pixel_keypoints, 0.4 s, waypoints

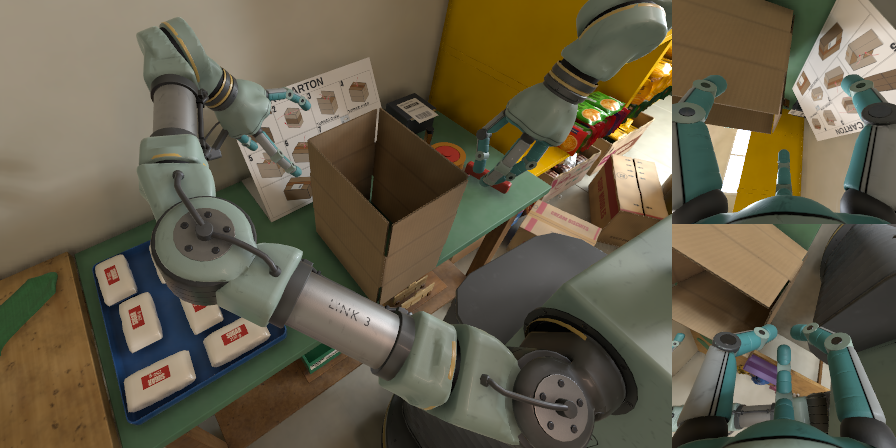R 251 -83 583, -36 64 68, 51 74 -43, 19, tips 0 -18 147, 15 9 147, -16 9 147. L -99 -157 667, 47 26 84, -88 2 48, 136, tips 0 76 147, 65 -38 146, -66 -38 146. Base. Camera 733, -2 -63 -78

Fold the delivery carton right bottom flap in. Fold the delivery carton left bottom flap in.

R651387369606454429625486425t500500500i500500500m500500500 L454262490427364437511337543t500500500i500500500m500500500 B500500500
